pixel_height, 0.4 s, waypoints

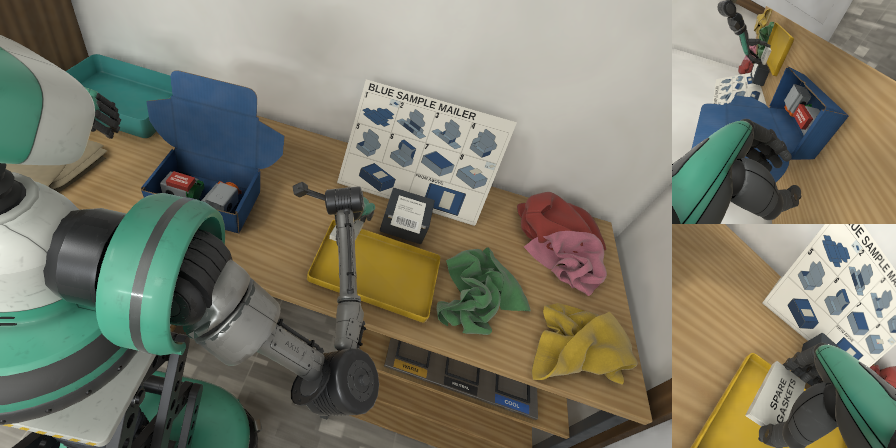R 130 764 662, 6 100 -2, 35 0 94, 73, tips 17 6 125, 20 95 127, 4 93 125, -13 92 121, -28 93 108. L -467 664 813, 13 88 46, -97 0 26, 31, tips 15 -24 124, 21 -70 125, 4 -70 125, -13 -70 122, -27 -72 109. Base. Camera 854, 10 75 66, 99 -14 0

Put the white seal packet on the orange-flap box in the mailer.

R319205132501502500486t498538494i500484502m501485499r500492500l500500500 L099129189500500500501t500500500m500500500r500501500l500500500 B500500500
